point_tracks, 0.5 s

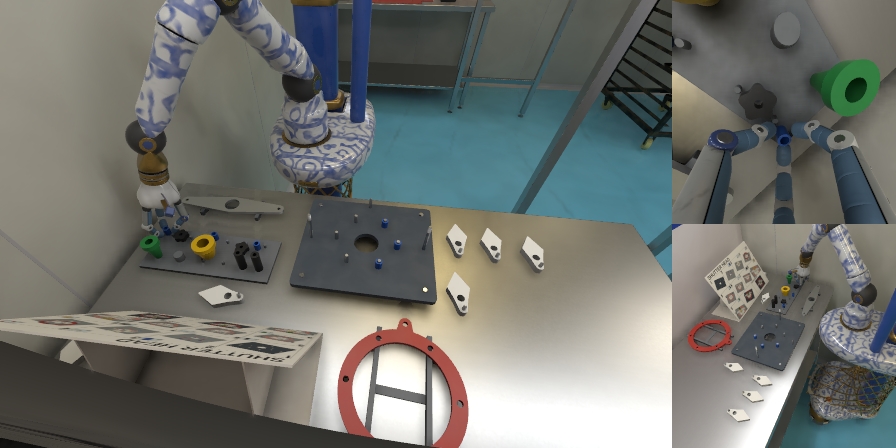R -444 11 802, -17 77 61, -97 -4 -22, 21, tips 0 -19 147, 16 9 147, -16 9 147. Base. Camera 620, -1 -68 -73
0: (156.6, 188.8, 0.729)
1: (173.5, 227.7, 0.807)
2: (156.2, 227.0, 0.798)
3: (0.000, -0.019, 0.147)
4: (0.016, 0.009, 0.147)
5: (-0.016, 0.009, 0.147)
base: (0.000, 0.000, 0.000)

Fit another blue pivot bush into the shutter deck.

0: (156.6, 188.8, 0.729)
1: (169.1, 227.5, 0.805)
2: (160.7, 227.2, 0.800)
3: (0.000, -0.011, 0.144)
4: (0.007, 0.004, 0.144)
5: (-0.008, 0.005, 0.144)
